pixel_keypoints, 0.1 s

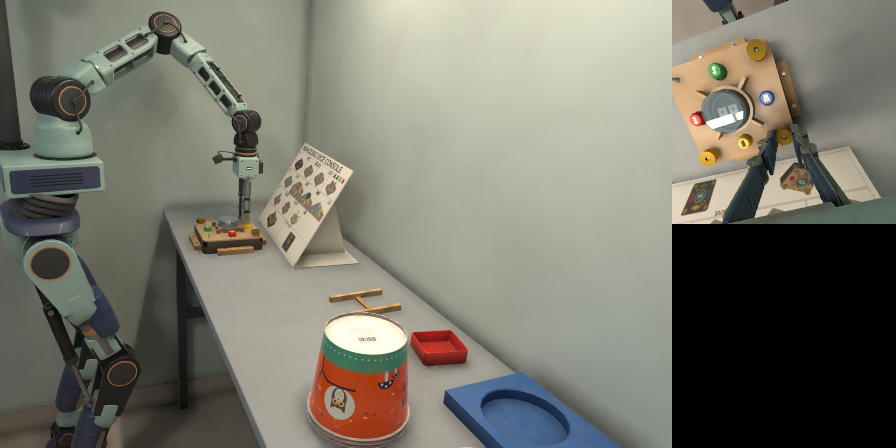R -283 -32 1592, -8 95 30, -37 -31 88, 24. Base. Camera 543, 7 -95 -31

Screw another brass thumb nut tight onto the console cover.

R410426499409486500408481496 B500500500
